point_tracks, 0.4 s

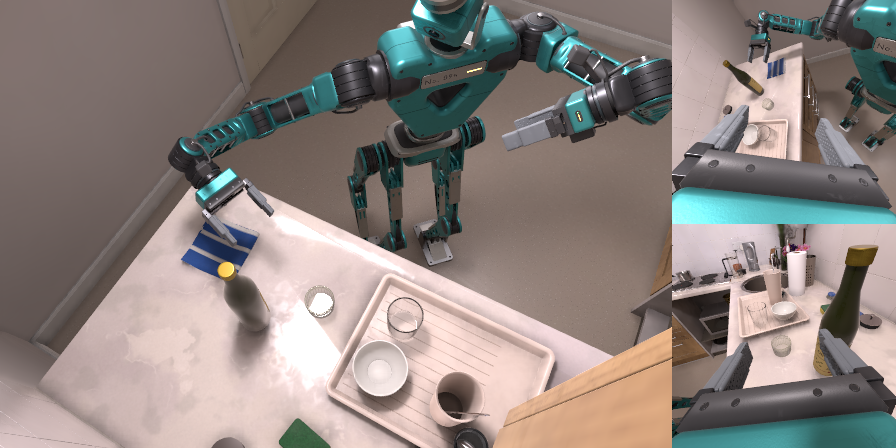R -183 2 1081, 68 73 -6, -69 61 -38, 94. L 319 -159 887, -77 25 59, 48 -39 78, 94. Camera 2069, -5 -46 -89
0: (212.1, 183.3, 1.089)
1: (269.1, 207.9, 1.103)
2: (228.8, 240.6, 1.059)
10: (589.3, 105.7, 0.816)
11: (522.7, 124.5, 0.932)
12: (510.0, 140.9, 0.842)

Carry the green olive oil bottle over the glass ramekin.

0: (197.3, 217.7, 1.127)
1: (250.5, 244.8, 1.130)
2: (207.7, 275.5, 1.098)
10: (559.9, 122.4, 0.822)
11: (506.3, 155.2, 0.940)
12: (480.0, 152.4, 0.854)
